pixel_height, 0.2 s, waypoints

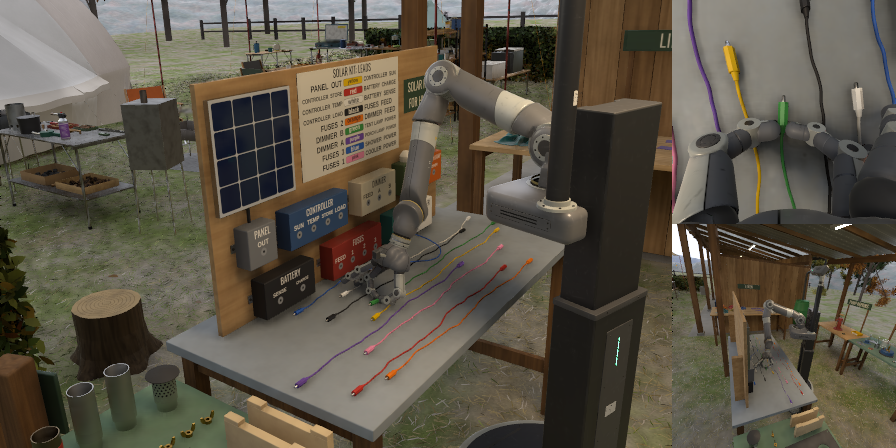R 91 843 1693, -38 90 -21, -66 -10 74, 6, tips 0 -17 158, 30 123 158, 0 12 161, -30 122 160. Base. Camera 851, -1 33 94, 100 4 0

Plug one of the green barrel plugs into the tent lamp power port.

R377299007500500500494t500513492i500492506m500478486r500492506 B500500500
